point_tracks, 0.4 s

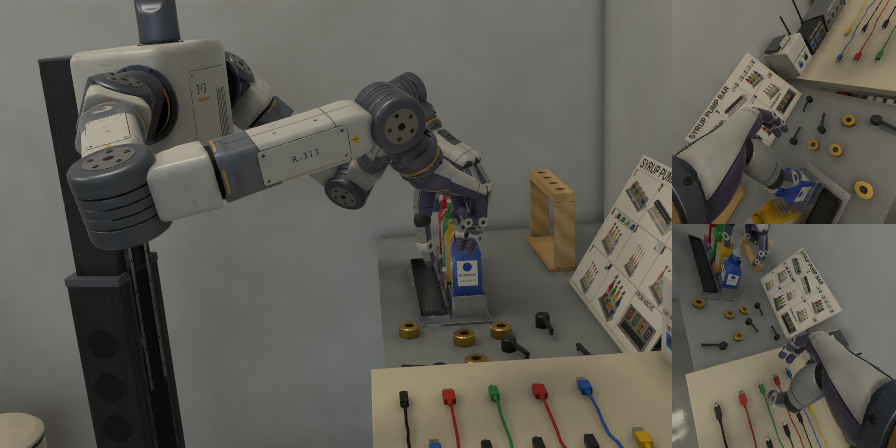R 151 33 1046, 9 96 26, 77 -23 59, 53, tips 15 13 124, 24 81 126, 7 81 125, -10 40 66, -21 39 59. L 215 -33 1385, 9 96 25, -84 -6 53, 63, tips 15 -7 124, 24 -86 125, 7 -86 126, -10 -40 66, -21 -39 60. Base. Camera 587, -9 -96 -26
0: (442.6, 160.2, 1.015)
1: (428.0, 254.9, 1.025)
2: (465.4, 241.2, 1.068)
3: (0.015, 0.013, 0.124)
4: (0.024, 0.081, 0.126)
5: (0.007, 0.081, 0.125)
6: (-0.010, 0.040, 0.066)
7: (-0.021, 0.039, 0.059)
10: (452.4, 137.9, 1.355)
11: (434.6, 203.6, 1.408)
12: (478.0, 205.8, 1.363)
13: (0.015, -0.007, 0.124)
14: (0.024, -0.086, 0.125)
15: (0.007, -0.086, 0.126)
16: (-0.010, -0.040, 0.066)
17: (-0.021, -0.039, 0.060)
base: (0.000, 0.000, 0.000)

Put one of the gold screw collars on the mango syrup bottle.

0: (442.5, 160.3, 1.015)
1: (428.0, 254.9, 1.025)
2: (465.4, 241.2, 1.068)
3: (0.016, 0.013, 0.124)
4: (0.024, 0.081, 0.125)
6: (-0.010, 0.040, 0.065)
7: (-0.021, 0.039, 0.060)
10: (456.1, 188.9, 1.327)
11: (437.9, 254.0, 1.379)
12: (482.1, 257.9, 1.335)
13: (0.015, -0.008, 0.124)
14: (0.024, -0.085, 0.125)
15: (0.007, -0.087, 0.125)
